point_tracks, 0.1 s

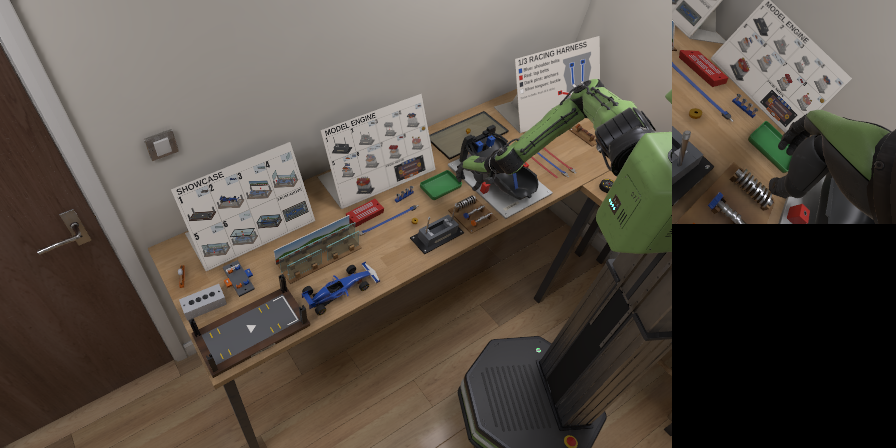R 461 -144 1832, 1 56 83, -65 -62 43, 44, tips 15 17 124, 24 76 125, 6 76 125, -10 40 66. Base. Camera 1447, 0 -64 -77
0: (474.4, 158.8, 1.733)
1: (474.1, 187.1, 1.818)
2: (460.2, 176.3, 1.846)
3: (0.015, 0.017, 0.124)
4: (0.024, 0.076, 0.125)
5: (0.006, 0.076, 0.125)
6: (-0.010, 0.040, 0.066)
base: (0.000, 0.000, 0.000)

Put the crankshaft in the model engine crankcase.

0: (479.0, 166.3, 1.750)
1: (477.4, 196.4, 1.827)
2: (465.0, 185.1, 1.860)
3: (0.015, 0.018, 0.124)
